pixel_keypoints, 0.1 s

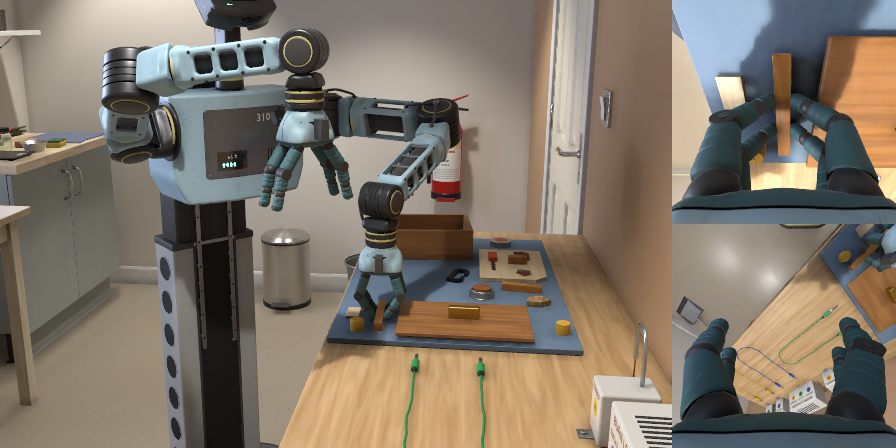R -46 -46 1207, 1 97 25, 81 -16 57, 112, tips 19 -66 131, 19 66 131, -19 66 131, -19 -66 131. L 87 168 1506, 1 97 25, 99 3 -15, 11, tips 19 12 131, 19 -15 131, -19 -14 131, -19 13 131. Base. Camera 1393, -1 -97 -25

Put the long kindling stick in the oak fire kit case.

R469341500434464500504447500 L545518499549606499540606498t500491497i500515494m500513495r500487495 B500500500
